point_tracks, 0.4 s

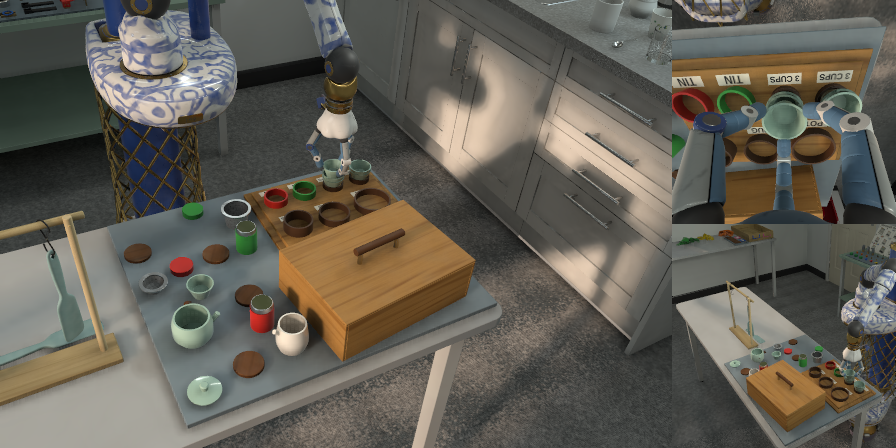R -5 -142 1539, -7 77 63, 99 11 -2, 48, tips 0 -31 146, 28 17 146, -28 16 146. Base. Camera 979, 6 -76 -64
0: (336.7, 118.4, 1.463)
1: (318.6, 161.3, 1.540)
2: (347.3, 164.4, 1.539)
3: (0.000, -0.031, 0.146)
4: (0.028, 0.017, 0.146)
5: (-0.028, 0.016, 0.146)
base: (0.000, 0.000, 0.000)

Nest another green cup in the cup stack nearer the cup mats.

0: (336.1, 123.5, 1.472)
1: (319.1, 166.0, 1.548)
2: (345.9, 168.8, 1.547)
3: (0.000, -0.030, 0.146)
4: (0.027, 0.017, 0.146)
5: (-0.027, 0.016, 0.146)
